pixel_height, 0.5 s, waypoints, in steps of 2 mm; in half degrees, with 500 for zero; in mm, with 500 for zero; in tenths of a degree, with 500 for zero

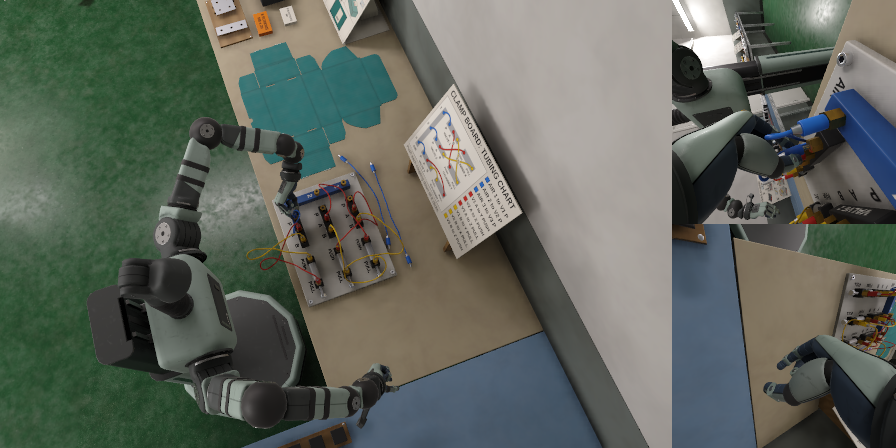R 95 1467 66, 72 67 -14, -43 60 67, 13, tips 13 22 105, 13 58 106, 5 36 62, -8 34 56. L -197 1526 588, 42 70 -58, 78 4 62, 3, tips 13 -27 104, 14 -48 106, 6 -38 52, -8 -36 47. Base. Camera 2408, -4 94 34, 100 4 0

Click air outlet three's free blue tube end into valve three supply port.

R391382470500500500501t500500500i499500500m500500499r500501500 L293213439500512500497t503476490i504524488m500500501r500500500 B500500500
